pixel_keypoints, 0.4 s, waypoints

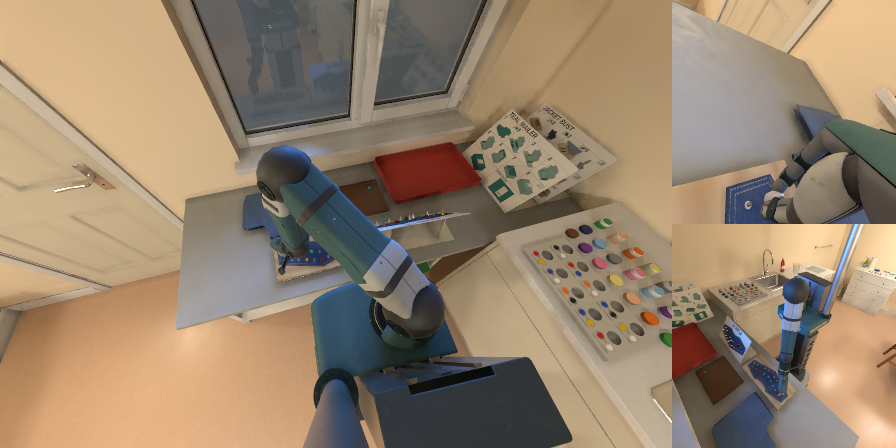R -217 124 921, 0 51 86, -78 -54 32, 1, tips 15 35 125, 16 59 126, 7 44 68. Base. Camera 933, 0 -51 -86

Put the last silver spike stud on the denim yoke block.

R439527500446547502445545498t500508498i501491497m500500501 B500500500
